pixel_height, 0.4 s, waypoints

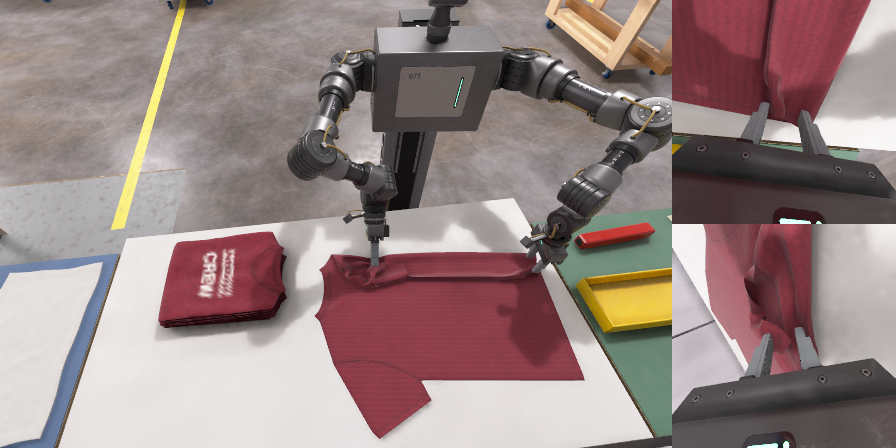R 95 924 572, 0 71 -70, 1 70 71, 31. L 575 907 549, 0 100 0, 1 0 100, 42. Base. Camera 956, -2 79 62, 100 3 0

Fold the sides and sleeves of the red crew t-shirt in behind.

R373261031501499501490 L533261049 B500500500
